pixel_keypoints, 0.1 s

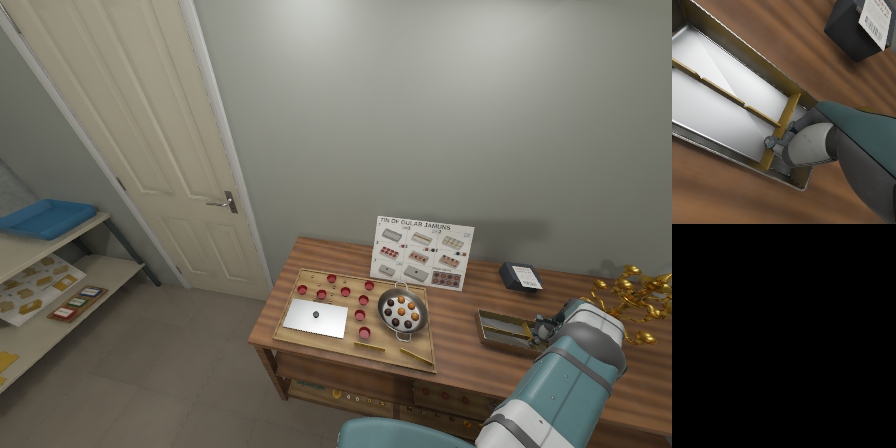R 741 450 818, -16 97 18, 43 -10 90, 0, tips 37 53 118, 21 48 122, 6 40 64. Base. Camera 890, 0 -78 -63

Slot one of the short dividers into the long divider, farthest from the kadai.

R711638501701684500699680500t510496500i498497498m500501501 B500500500
